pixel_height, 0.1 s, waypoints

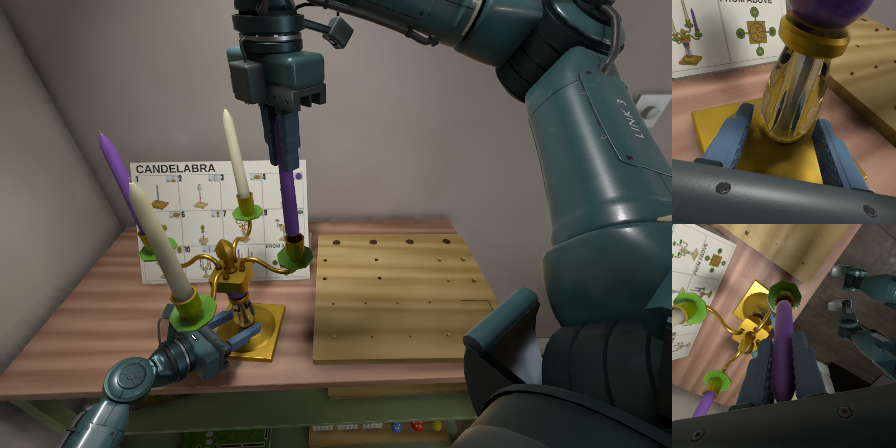R -67 163 356, -1 100 0, 73 1 -68, 16. L -187 523 361, 58 33 75, 79 0 -61, 54. Base. Head -35 37. Camera 567, 0 61 80, 100 0 0

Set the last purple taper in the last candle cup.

R286169385500500500484 L243322038498500501499 B500500500 E503501
